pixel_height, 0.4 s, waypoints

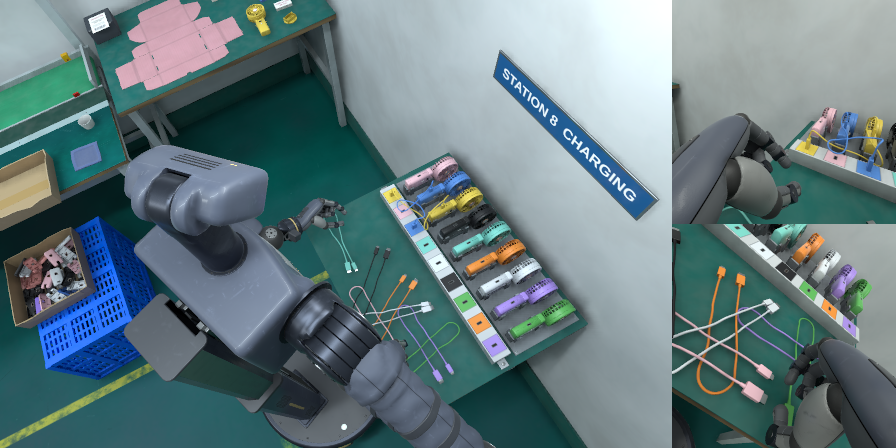R -21 1183 202, -1 100 3, 87 0 50, 13, tips 17 27 107, 17 67 108, 6 44 74, -10 40 66, -21 39 60. L -136 1114 590, 78 62 2, -25 34 -91, 8, tips 15 -30 124, 16 -63 125, 6 -44 75, -10 -40 66, -21 -39 60. Base. Camera 1224, -12 88 45, 99 14 0

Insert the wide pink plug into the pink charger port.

R388356000506501504499t500500500i500500500m500500500r500500499l500500500 L340216110t500500500i500499500m500500499r500500501l501500500 B500500500
